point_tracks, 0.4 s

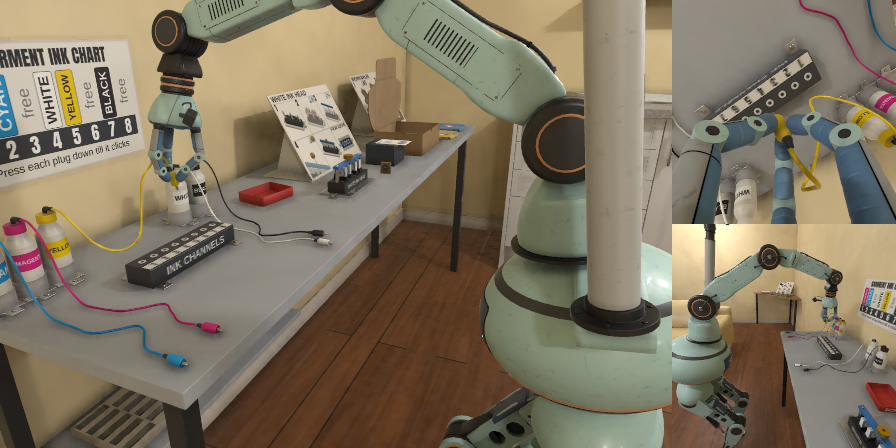R -312 -94 923, -14 96 22, -99 -12 -9, 9, tips 0 -15 144, 10 5 145, -11 6 145. Base. Camera 431, -2 -93 -36
0: (174.8, 109.3, 0.896)
1: (178.4, 174.6, 0.924)
2: (162.7, 172.6, 0.921)
3: (0.000, -0.015, 0.144)
4: (0.010, 0.005, 0.145)
5: (-0.011, 0.006, 0.145)
base: (0.000, 0.000, 0.000)

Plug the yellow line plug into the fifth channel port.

0: (190.3, 135.9, 0.974)
1: (184.0, 194.9, 0.999)
2: (167.3, 190.8, 0.989)
3: (0.000, 0.004, 0.134)
4: (-0.019, -0.006, 0.123)
5: (0.018, -0.010, 0.122)
